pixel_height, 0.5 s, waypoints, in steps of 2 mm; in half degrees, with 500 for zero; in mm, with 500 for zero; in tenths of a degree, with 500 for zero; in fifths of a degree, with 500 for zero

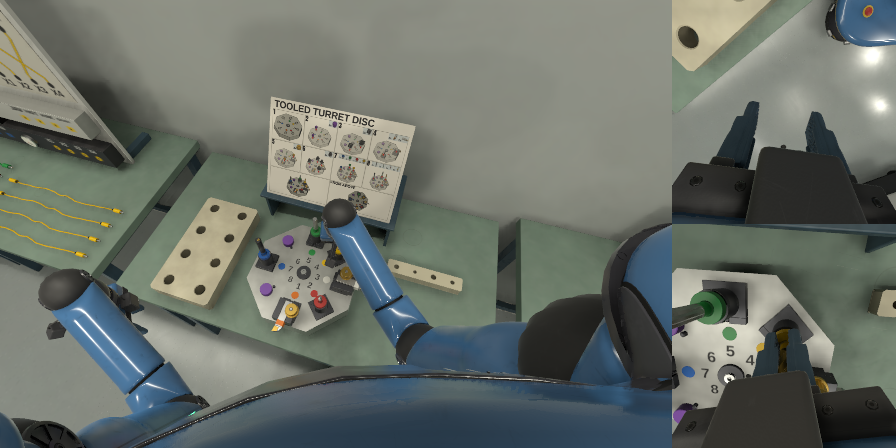R 9 777 416, 1 98 21, 100 0 -5, 11. L -484 745 186, 0 100 0, 44 0 -90, 52. Base. Head -11 58. Camera 1742, 0 85 53, 100 0 0

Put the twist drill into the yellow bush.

R339242482500500500515 L137319498 B500500500 E501500
